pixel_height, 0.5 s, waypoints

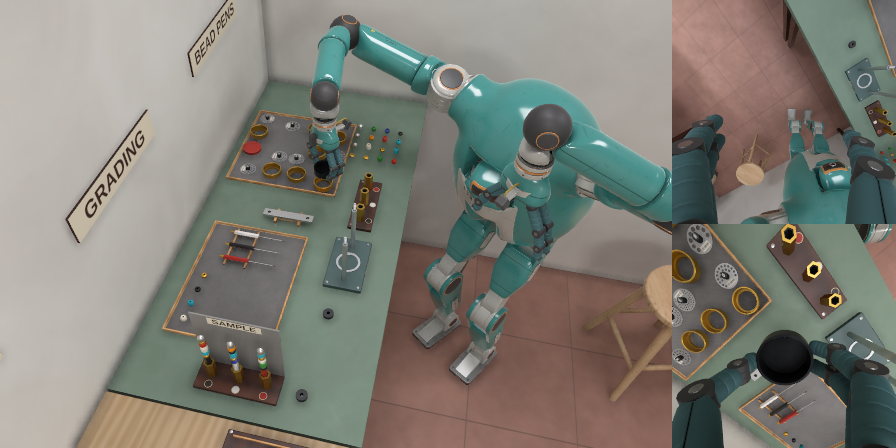R -16 1041 1118, -1 100 0, 64 1 -77, 52, tips 0 -35 145, 12 34 147, -12 34 146. L 335 777 679, 0 100 0, -65 0 76, 126, tips 0 75 145, 12 -74 147, -12 -74 147. Base. Camera 1222, 1 75 66, 100 -2 0

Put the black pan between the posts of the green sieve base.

R349206225499500499485t500512498i500490498m500491498 L508226444500500500500
